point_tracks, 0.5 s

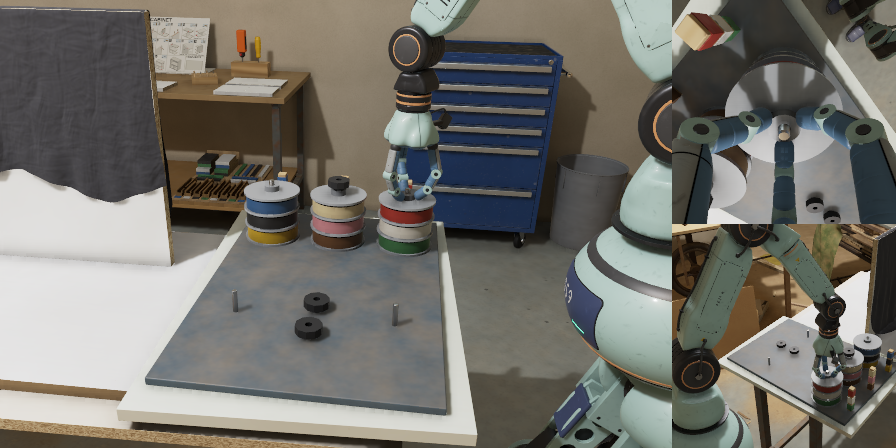R 130 -60 1079, -1 91 40, 20 40 -89, 24, tips 0 -20 146, 17 10 146, -17 10 146. Base. Camera 554, 2 -91 -41
0: (411.0, 124.9, 1.030)
1: (403.0, 185.7, 1.098)
2: (410.4, 194.2, 1.059)
3: (0.000, -0.020, 0.146)
4: (0.017, 0.010, 0.146)
5: (-0.017, 0.010, 0.146)
base: (0.000, 0.000, 0.000)

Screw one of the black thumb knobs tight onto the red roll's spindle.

0: (410.9, 124.0, 1.030)
1: (401.6, 183.5, 1.105)
2: (411.6, 194.8, 1.052)
3: (0.000, -0.028, 0.146)
4: (0.025, 0.014, 0.146)
5: (-0.024, 0.015, 0.146)
